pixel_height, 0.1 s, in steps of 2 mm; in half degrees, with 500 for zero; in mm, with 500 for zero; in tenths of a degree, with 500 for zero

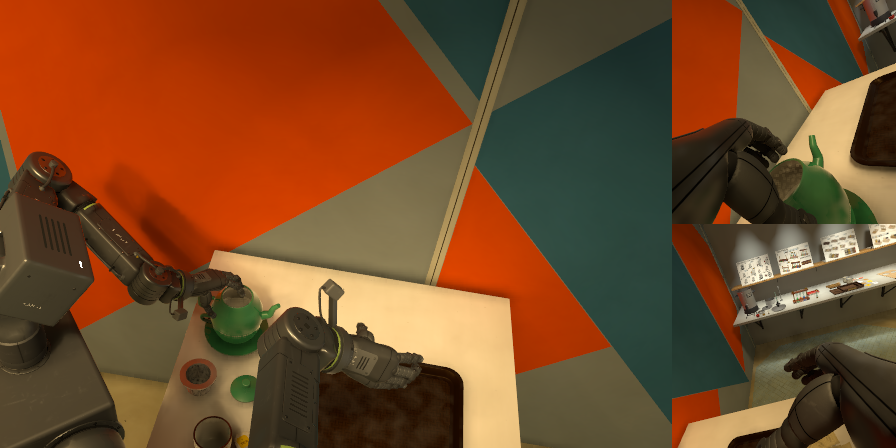R 174 852 630, 36 60 72, 86 10 -51, 81, tips 13 -10 103, 18 89 104, 3 90 105, -11 90 102, -24 88 86. L -107 1213 980, 39 92 9, -72 36 -59, 64, tips 13 -2 105, 18 -78 105, 3 -78 106, -11 -77 103, -23 -78 91. Base. Camera 2092, 8 69 72, 99 -11 0

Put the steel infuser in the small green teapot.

R388343620500500500500 L208327432488515510517t500512499i500489499m500489500r500487499l499491496 B500500500
